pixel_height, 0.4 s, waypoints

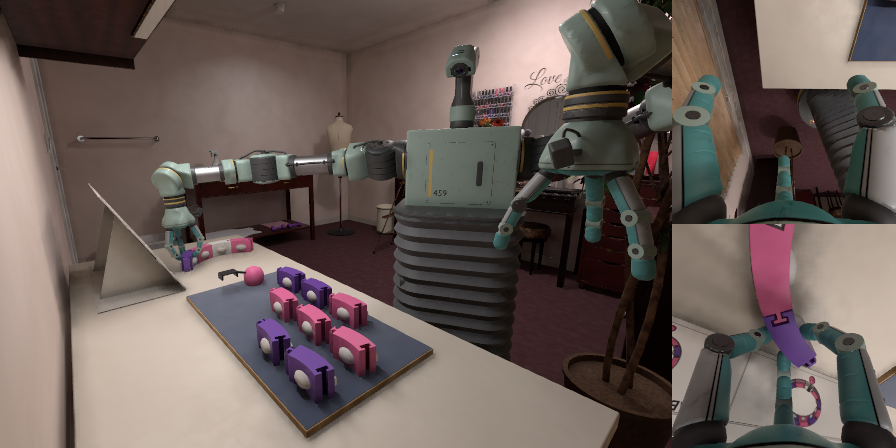R -476 311 981, 7 100 0, 62 -4 -78, 31, tips 0 -22 145, 24 14 147, -18 10 145. L 298 124 400, 0 100 0, -94 0 35, 142, tips 0 82 147, 71 -41 147, -71 -41 147. Base. Camera 356, 0 22 97, 100 2 0

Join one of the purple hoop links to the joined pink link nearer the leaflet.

R184254044500500500485t500502499i490495496m504500499 L573244232500500500500 B500500500
